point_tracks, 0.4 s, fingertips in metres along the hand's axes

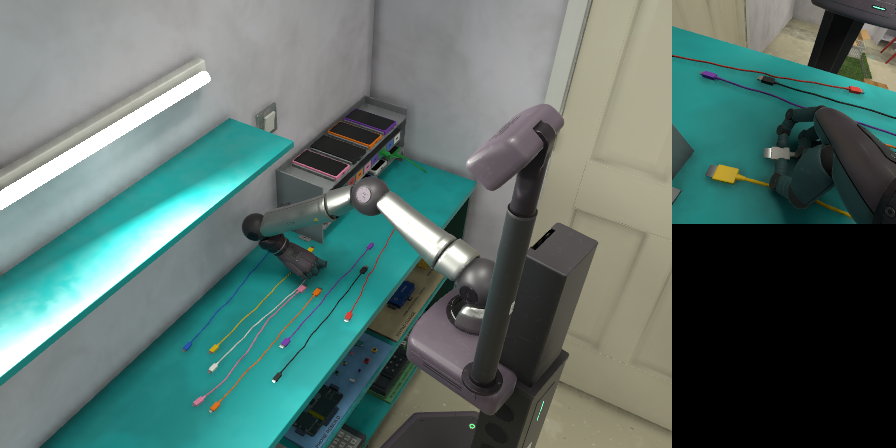R -70 132 1975, 23 45 86, 83 37 -42, 3, tips 19 32 106, 27 58 108, 6 43 69, -10 40 61, -21 39 55. Base. Camera 2165, 1 -77 -64
0: (299.9, 250.8, 1.872)
1: (307.8, 266.2, 1.980)
2: (314.3, 269.4, 1.970)
3 thumb: (0.019, 0.032, 0.106)
4 index: (0.027, 0.058, 0.108)
5 middle: (0.006, 0.043, 0.069)
6 ring: (-0.010, 0.040, 0.061)
7 little: (-0.021, 0.039, 0.055)
base: (0.000, 0.000, 0.000)

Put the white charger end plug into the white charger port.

0: (300.0, 243.0, 1.852)
1: (308.6, 259.4, 1.959)
2: (314.2, 262.1, 1.951)
3 thumb: (0.018, 0.041, 0.103)
4 index: (0.021, 0.049, 0.104)
5 middle: (0.006, 0.043, 0.065)
6 ring: (-0.009, 0.040, 0.058)
7 little: (-0.020, 0.039, 0.053)
